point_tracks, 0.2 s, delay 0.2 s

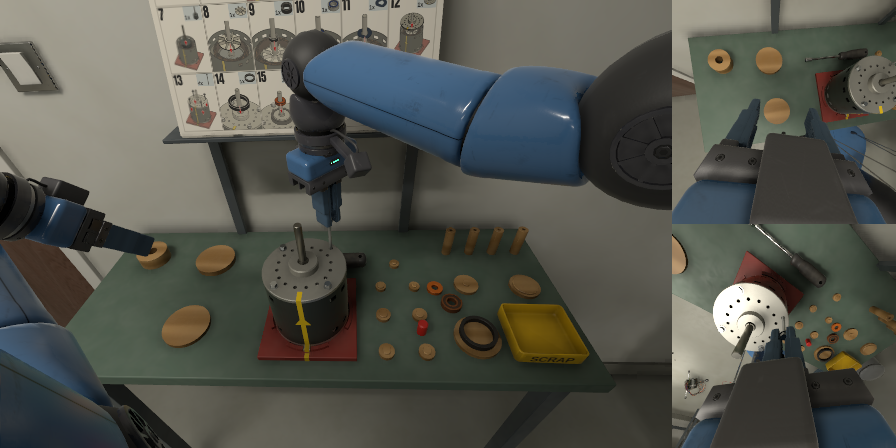R -13 -15 513, 6 77 64, 73 -47 49, 9. L -307 23 450, 24 28 93, 94 18 -29, 66. Base. Camera 1314, -5 -77 -64
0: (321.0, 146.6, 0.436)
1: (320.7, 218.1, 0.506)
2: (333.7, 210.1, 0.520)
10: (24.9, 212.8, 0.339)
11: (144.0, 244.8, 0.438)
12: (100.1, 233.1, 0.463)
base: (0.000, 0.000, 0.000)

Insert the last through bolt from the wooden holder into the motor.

0: (324.0, 175.4, 0.464)
1: (324.9, 238.0, 0.536)
2: (333.5, 232.4, 0.546)
10: (24.9, 212.7, 0.339)
11: (144.0, 244.7, 0.438)
12: (100.1, 233.0, 0.463)
